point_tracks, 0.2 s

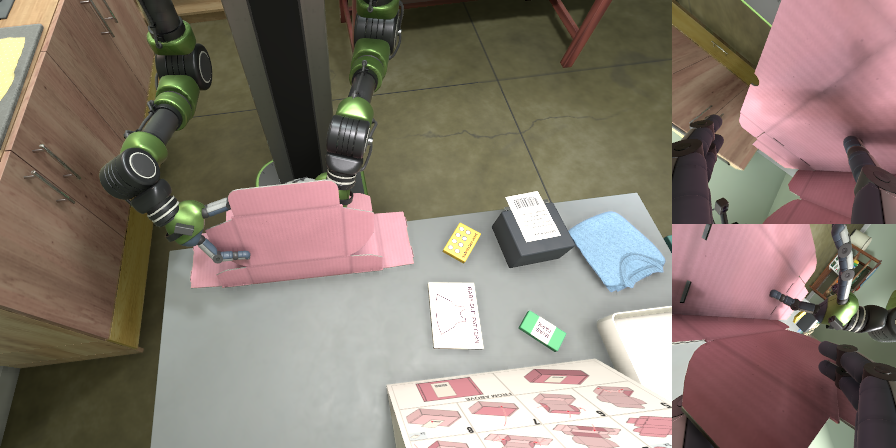R -177 21 757, 93 20 32, 28 -92 -25, 73, tips 0 -45 145, 12 45 147, -12 45 147. L -79 -26 885, -62 37 69, 50 87 -2, 126, tips 0 75 145, 12 -74 147, -12 -74 147. Base. Camera 819, -5 -46 -89
0: (183.8, 221.6, 0.719)
1: (241.8, 254.2, 0.769)
2: (252.1, 211.8, 0.746)
3: (0.000, -0.045, 0.145)
4: (0.012, 0.045, 0.147)
5: (-0.012, 0.045, 0.147)
10: (332.7, 190.2, 0.802)
11: (316.7, 239.2, 0.884)
12: (286.0, 185.2, 0.887)
13: (0.000, 0.075, 0.145)
14: (0.012, -0.074, 0.147)
15: (-0.012, -0.074, 0.147)
base: (0.000, 0.000, 0.000)

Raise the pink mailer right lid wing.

0: (179.2, 237.4, 0.706)
1: (234.6, 272.8, 0.763)
2: (249.6, 234.2, 0.733)
3: (0.000, -0.044, 0.145)
4: (0.012, 0.046, 0.147)
5: (-0.012, 0.046, 0.147)
10: (334.3, 194.2, 0.814)
11: (317.7, 239.3, 0.903)
12: (287.1, 186.1, 0.895)
13: (0.000, 0.080, 0.143)
